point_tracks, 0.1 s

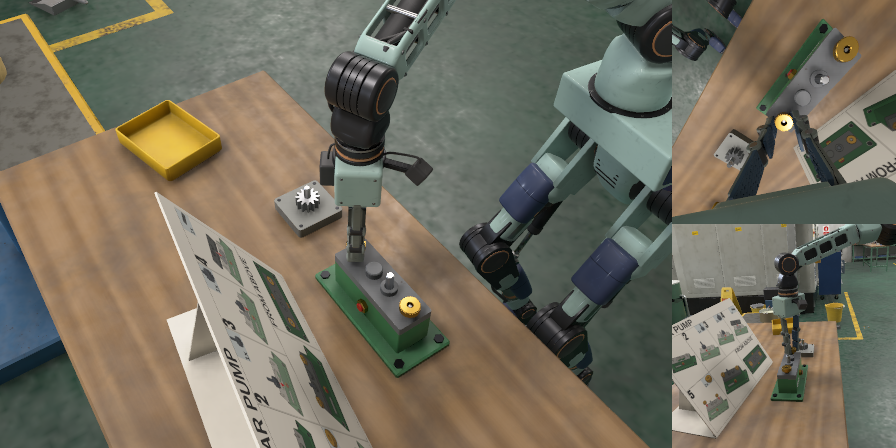R 30 24 962, 0 66 75, -4 75 -66, 28. Camera 840, -1 -67 -75
0: (357.1, 182.4, 0.872)
1: (355.3, 227.2, 0.977)
2: (354.6, 251.6, 0.946)

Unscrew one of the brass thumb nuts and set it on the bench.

0: (355.8, 183.2, 0.873)
1: (353.6, 233.9, 0.971)
2: (354.6, 244.3, 0.958)
